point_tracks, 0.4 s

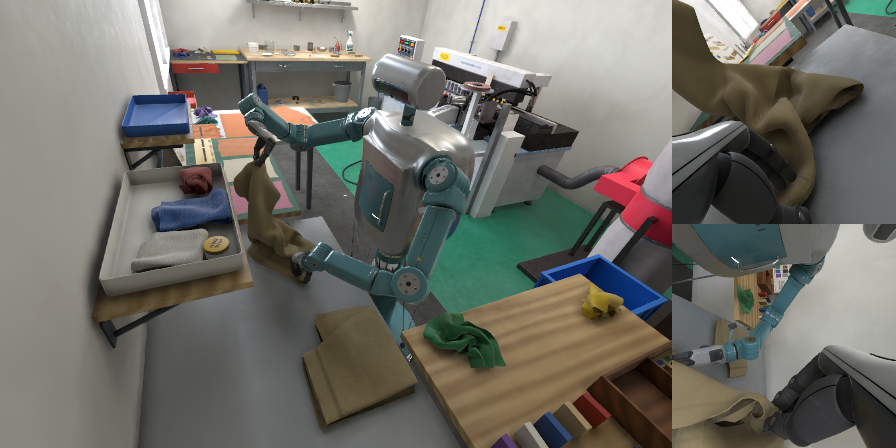R -259 -206 1067, -27 96 -7, 82 19 -54, 0, tips 15 36 125, 21 50 126, 4 51 126. L -124 187 1151, -12 77 63, 64 54 -55, 28, tips 15 -21 125, 21 -64 126, 4 -65 125. Base. Camera 860, 7 -80 -59
0: (267.9, 127.9, 1.076)
1: (255.4, 161.2, 1.072)
2: (259.6, 161.7, 1.062)
3: (0.015, 0.036, 0.125)
4: (0.021, 0.050, 0.126)
5: (0.004, 0.051, 0.126)
10: (302.3, 251.1, 1.076)
11: (304.5, 279.2, 1.138)
12: (296.7, 270.7, 1.164)
13: (0.015, -0.021, 0.125)
14: (0.021, -0.064, 0.126)
15: (0.004, -0.065, 0.125)
base: (0.000, 0.000, 0.000)

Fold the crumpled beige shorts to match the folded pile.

0: (267.7, 127.8, 1.076)
1: (255.3, 161.2, 1.072)
2: (259.4, 161.7, 1.061)
3: (0.019, 0.072, 0.108)
4: (0.019, 0.026, 0.113)
5: (0.005, 0.038, 0.119)
10: (302.3, 252.0, 1.079)
11: (302.3, 277.6, 1.149)
12: (297.4, 272.0, 1.165)
13: (0.015, -0.030, 0.125)
14: (0.021, -0.054, 0.125)
15: (0.004, -0.057, 0.125)
